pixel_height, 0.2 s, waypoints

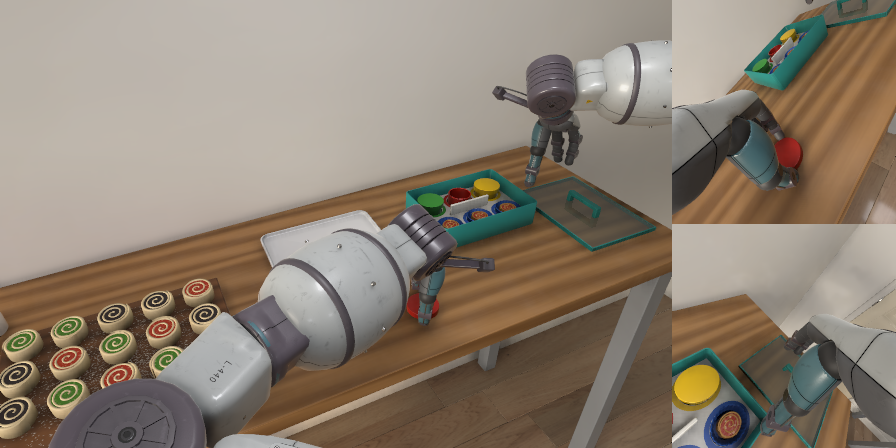R 442 558 975, 0 100 0, 73 0 68, 119, tips 21 -13 152, 30 126 155, 5 130 155. L 132 655 672, 1 100 0, -13 0 -99, 36, tips 21 -19 154, 21 -95 155, 9 -54 91. Camera 676, -3 58 82, 100 5 0

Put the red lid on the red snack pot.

R553167115500504500496t500508502i500499500m500497500 L423298022500500500498t500498500i500501500m500500499
